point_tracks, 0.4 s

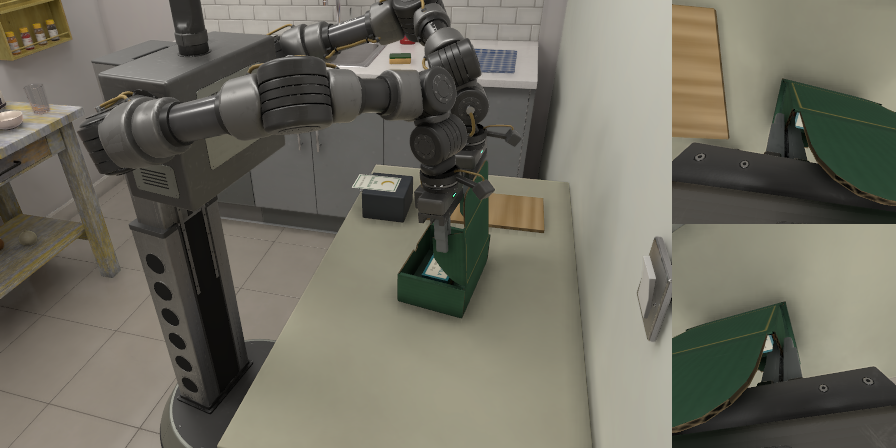R 200 37 1001, 14 86 49, -48 49 -73, 2. L 284 -55 1136, 14 86 49, -44 50 -75, 2. Base. Camera 734, -5 -84 -53
0: (439.6, 185.4, 0.943)
1: (444.3, 239.9, 1.009)
2: (440.4, 246.1, 0.993)
10: (468.1, 144.3, 1.077)
11: (467.8, 199.6, 1.127)
12: (470.5, 194.7, 1.144)
base: (0.000, 0.000, 0.000)

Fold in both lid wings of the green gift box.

0: (410.8, 191.2, 0.979)
1: (433.2, 244.2, 1.028)
2: (428.9, 249.7, 1.014)
10: (441.3, 151.7, 1.110)
11: (457.0, 204.5, 1.144)
12: (458.9, 200.3, 1.160)
